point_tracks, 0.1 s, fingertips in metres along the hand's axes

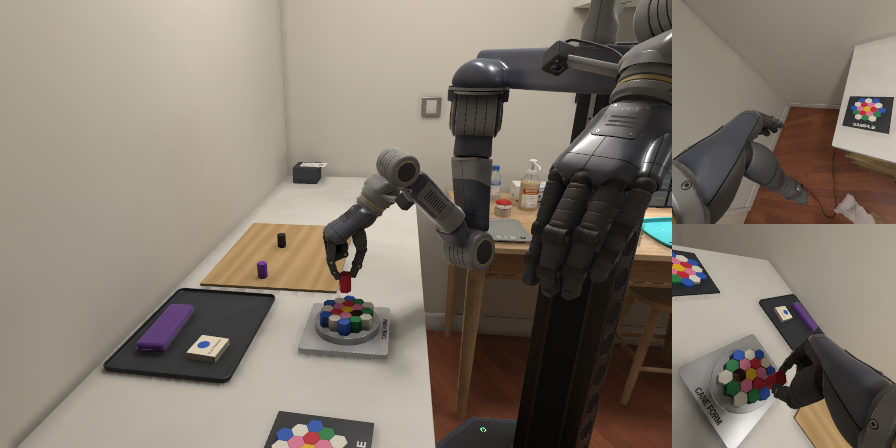R 17 98 909, 0 94 34, -96 10 -25, 9, tips 15 29 124, 15 61 125, 7 45 63, -10 42 56, -22 41 51. L 215 29 407, 1 94 35, 79 -22 58, 96, tips 15 12 123, 21 -106 124, 4 -106 125, -13 -107 122, -28 -104 102. Base. Camera 522, -1 -94 -34
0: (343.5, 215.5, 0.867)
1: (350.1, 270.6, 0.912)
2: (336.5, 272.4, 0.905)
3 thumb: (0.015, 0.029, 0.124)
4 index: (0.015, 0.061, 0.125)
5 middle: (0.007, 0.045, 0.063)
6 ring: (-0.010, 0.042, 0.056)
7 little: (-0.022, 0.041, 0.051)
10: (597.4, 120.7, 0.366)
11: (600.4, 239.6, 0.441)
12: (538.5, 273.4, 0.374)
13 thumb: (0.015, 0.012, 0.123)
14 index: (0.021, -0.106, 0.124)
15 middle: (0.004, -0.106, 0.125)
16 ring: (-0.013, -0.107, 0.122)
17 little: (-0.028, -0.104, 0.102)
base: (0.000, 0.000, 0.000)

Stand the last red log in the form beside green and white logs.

0: (352.7, 222.1, 0.837)
1: (357.0, 278.9, 0.881)
2: (347.5, 280.6, 0.875)
3 thumb: (0.017, 0.041, 0.121)
4 index: (0.018, 0.050, 0.123)
6 ring: (-0.011, 0.042, 0.056)
7 little: (-0.021, 0.041, 0.051)
10: (597.6, 120.7, 0.366)
11: (600.5, 239.8, 0.441)
12: (538.6, 273.4, 0.374)
